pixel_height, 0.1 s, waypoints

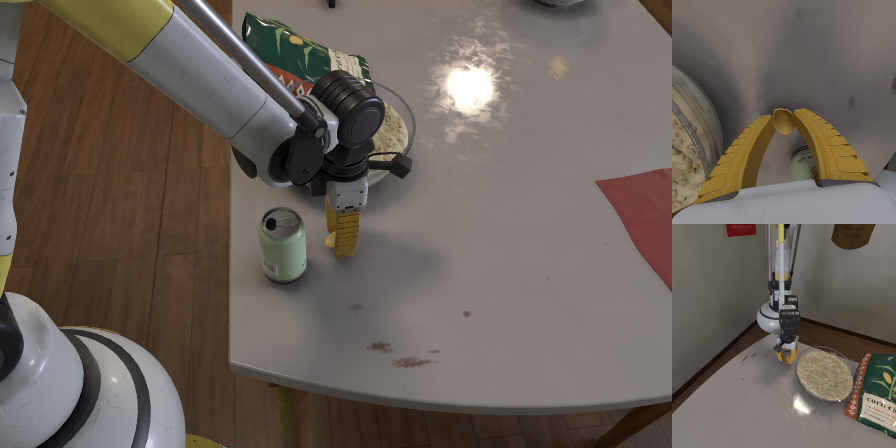R 21 683 522, 0 100 -1, 20 -1 -98, 30. Camera 706, 2 78 63, 100 -2 0

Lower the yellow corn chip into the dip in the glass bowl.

R339227053500500500497
